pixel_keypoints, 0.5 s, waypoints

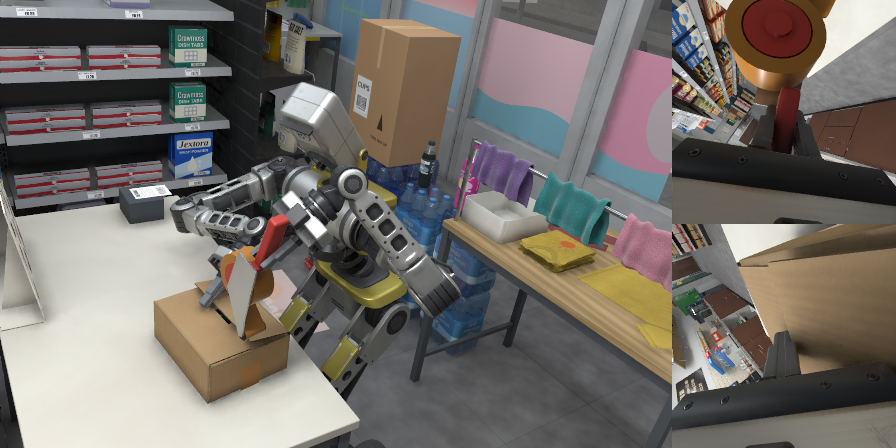R -298 177 1402, -55 75 -36, 38 61 70, 0. L -133 61 1111, -75 66 -6, 62 68 -39, 22. Base. Camera 956, 12 -88 -46

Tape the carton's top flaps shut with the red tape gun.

R402554501368611501372618501 L456459531411526529406517524 B500500500
